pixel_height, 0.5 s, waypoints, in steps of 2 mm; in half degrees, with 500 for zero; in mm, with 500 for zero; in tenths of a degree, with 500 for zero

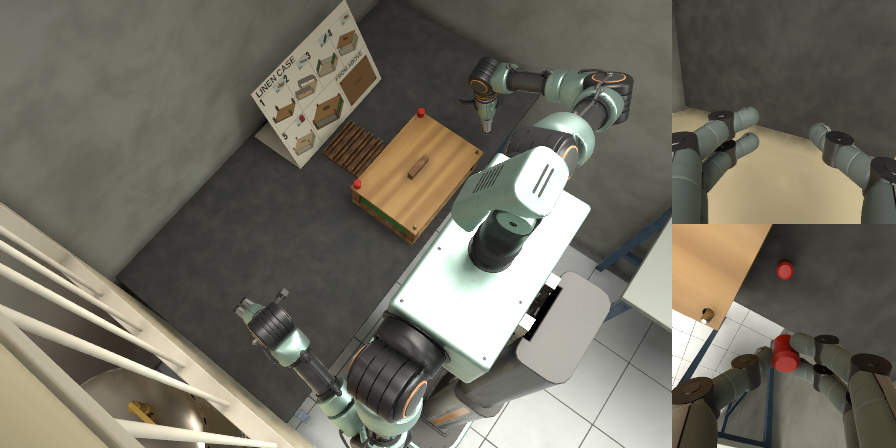R 400 1418 881, 22 97 0, 5 -1 100, 11, tips 0 -15 145, 12 13 146, -12 12 146. L -214 1301 292, -27 92 27, 75 38 -54, 40, tips 0 29 145, 12 -28 147, -12 -28 147. Base. Camera 2368, -2 93 38, 100 2 0

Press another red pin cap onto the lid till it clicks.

R481137476499500500489t500523489i500481491m500481492 L256318534500500500501t500500500i500500500m500499500 B500500500
